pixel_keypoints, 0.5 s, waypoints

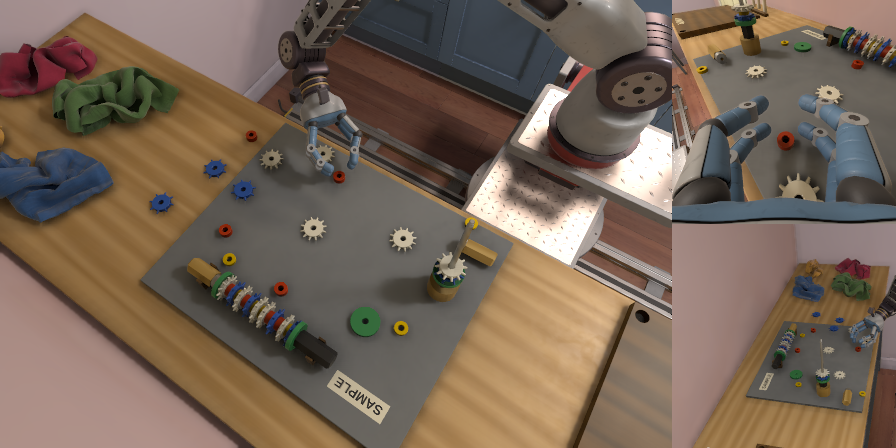R 8 -123 956, 31 95 -5, -94 30 -13, 33, tips 18 -24 147, 18 25 147, -18 25 147, -18 -24 147. Base. Camera 853, -4 -47 -88

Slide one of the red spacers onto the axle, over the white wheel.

R485342525516416529489428528t500500500i500500500m500500500r500500500 B500500500
